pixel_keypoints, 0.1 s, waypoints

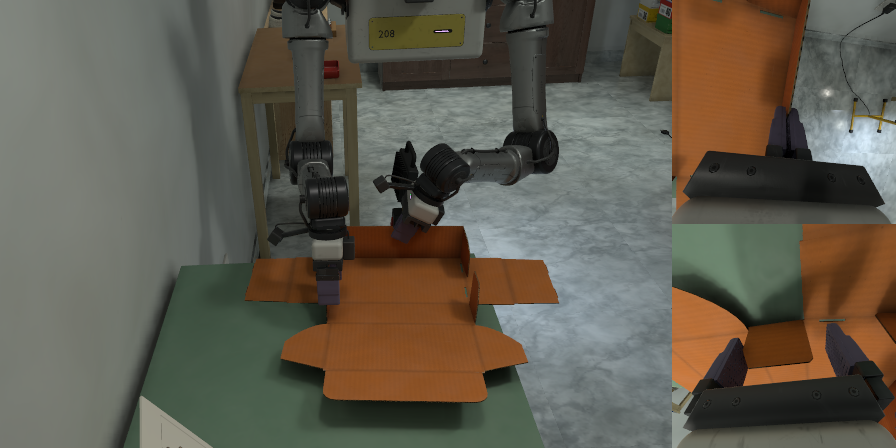R -11 115 1190, 4 94 34, 4 -34 94, 94. L 136 20 1320, -43 74 51, 6 -54 84, 2. Base. Camera 783, -4 -85 -53

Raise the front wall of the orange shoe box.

R491484497492593511494549503 L593447501564512498564517502 B500500500
